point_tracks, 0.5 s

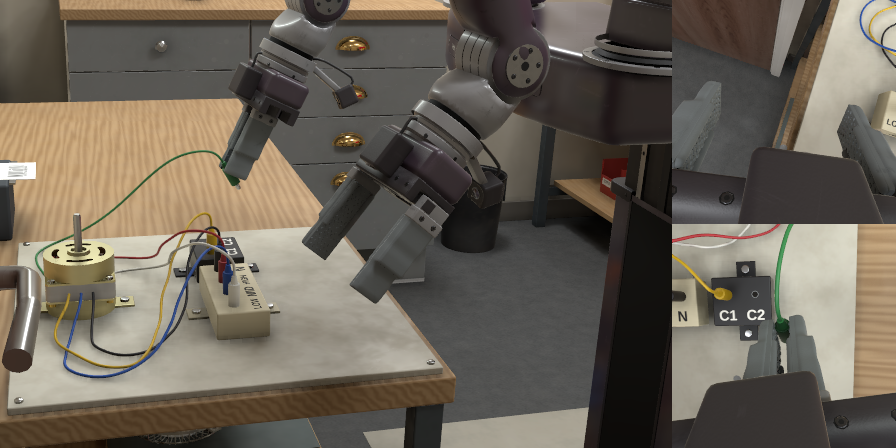R -120 -71 1218, -44 89 13, -40 -33 86, 10. L 8 32 880, -61 79 0, -41 -32 85, 94. Base. Camera 459, 4 -94 -33
0: (278.1, 73.4, 1.202)
1: (239.0, 167.5, 1.205)
2: (231.1, 160.6, 1.230)
10: (428.5, 151.2, 0.880)
11: (317.9, 238.3, 0.929)
12: (372.8, 284.7, 0.832)
base: (0.000, 0.000, 0.000)

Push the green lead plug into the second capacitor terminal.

0: (296.9, 125.0, 1.201)
1: (225.9, 197.2, 1.186)
2: (221.1, 192.1, 1.203)
10: (428.4, 151.2, 0.880)
11: (317.9, 238.2, 0.929)
12: (372.6, 284.5, 0.832)
